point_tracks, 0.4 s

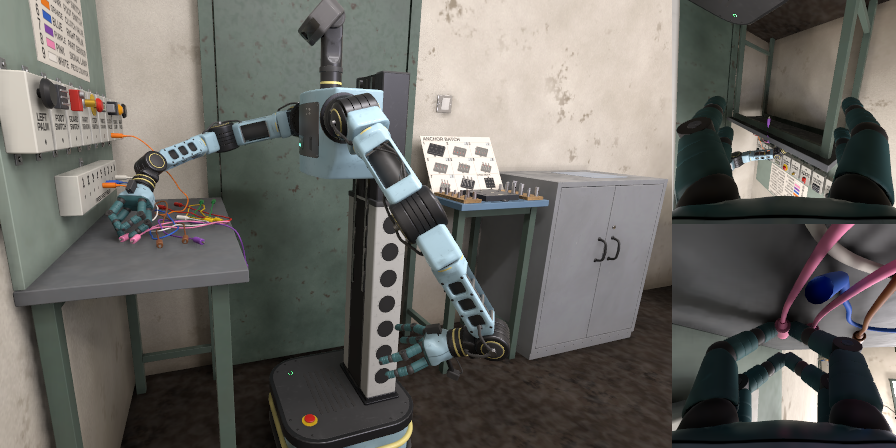R -528 17 957, -2 82 -57, 100 3 1, 8, tips 18 -13 129, 19 11 129, -19 6 127, -19 -4 127. L 140 295 901, -84 26 48, -39 33 -86, 112, tips 19 66 131, 19 -66 131, -19 -66 131, -19 66 131. Base. Camera 1101, 2 -97 -24
0: (138.6, 192.5, 1.026)
1: (118.0, 229.6, 0.957)
2: (129.0, 230.0, 0.957)
3: (0.018, -0.013, 0.129)
4: (0.019, 0.011, 0.129)
5: (-0.019, 0.006, 0.127)
6: (-0.019, -0.004, 0.127)
10: (444.3, 343.0, 0.844)
11: (386.8, 366.8, 0.845)
12: (401.4, 332.6, 0.958)
13: (0.019, 0.066, 0.131)
14: (0.019, -0.066, 0.131)
15: (-0.019, -0.066, 0.131)
16: (-0.019, 0.066, 0.131)
base: (0.000, 0.000, 0.000)

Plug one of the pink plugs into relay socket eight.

0: (138.5, 183.6, 1.020)
1: (119.5, 220.6, 0.953)
2: (127.8, 220.8, 0.953)
3: (0.019, 0.011, 0.116)
4: (0.019, -0.022, 0.107)
5: (-0.019, -0.021, 0.108)
6: (-0.019, 0.021, 0.109)
10: (443.5, 343.0, 0.843)
11: (386.1, 367.0, 0.844)
12: (400.7, 332.6, 0.957)
